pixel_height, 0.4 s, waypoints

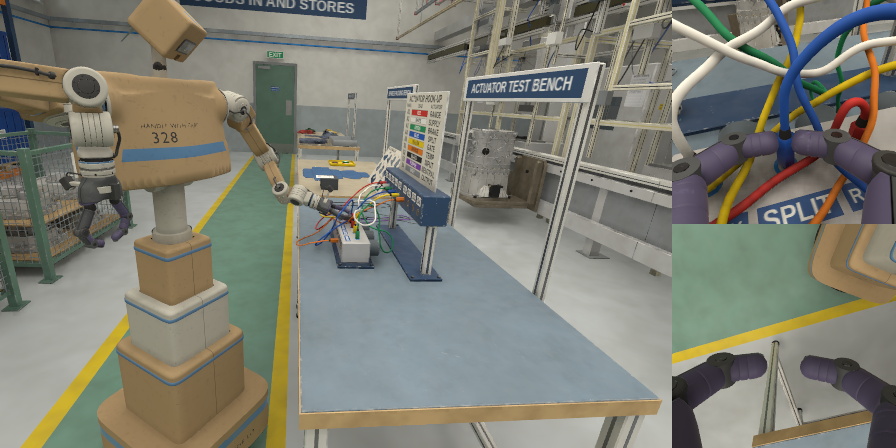R -460 310 720, -1 100 0, 23 0 97, 22, tips 0 -20 130, 0 19 131. L 90 434 1412, 95 29 -11, -12 2 -99, 7, tips 0 13 129, 0 -11 130. Base. Camera 550, 2 32 95, 100 -5 0

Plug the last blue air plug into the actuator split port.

R108243240500500500499t500500500i500500500 L351218106501500501493t500485491i500523484
